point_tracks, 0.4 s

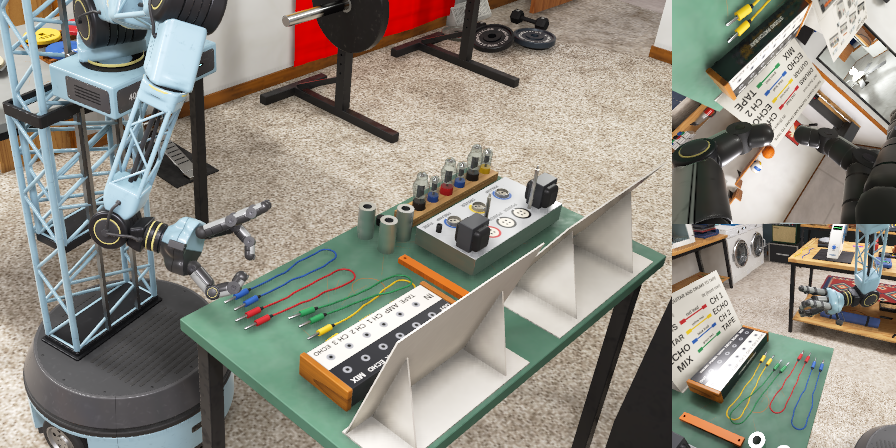R -168 83 1634, 95 30 -5, 31 -95 2, 22, tips 0 -24 158, 30 124 157, 0 22 160, -30 119 162. Base. Camera 1184, 5 -83 -55
0: (190.3, 247.0, 1.640)
1: (245.2, 276.4, 1.634)
2: (252.0, 255.5, 1.635)
3: (0.000, -0.024, 0.158)
4: (0.030, 0.124, 0.157)
5: (0.000, 0.022, 0.160)
6: (-0.030, 0.119, 0.162)
base: (0.000, 0.000, 0.000)

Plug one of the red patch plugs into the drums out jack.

0: (191.7, 244.7, 1.623)
1: (248.3, 272.9, 1.639)
2: (254.2, 252.5, 1.649)
4: (0.030, 0.124, 0.158)
5: (0.000, 0.021, 0.160)
6: (-0.030, 0.124, 0.156)
